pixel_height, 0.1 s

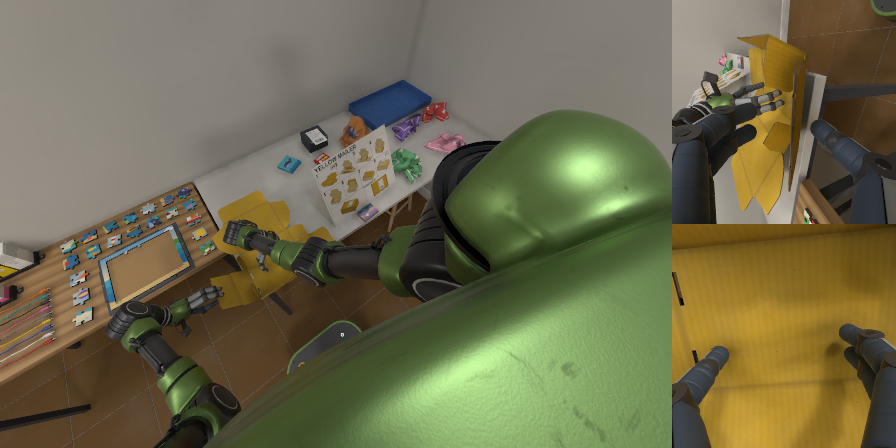R -239 893 347, 15 96 -23, -82 -1 -58, 106, tips 0 -61 145, 12 58 147, -12 65 146. L -411 816 178, 72 46 51, -38 89 -26, 50, tips 0 34 145, 12 -33 146, -12 -33 147. Base. Camera 925, 0 86 50, 100 0 0

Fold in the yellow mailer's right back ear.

R277259031500500500496t500501501i500500500m500494500 L216297104499500501501t500500500i500500500m500500500 B500500500
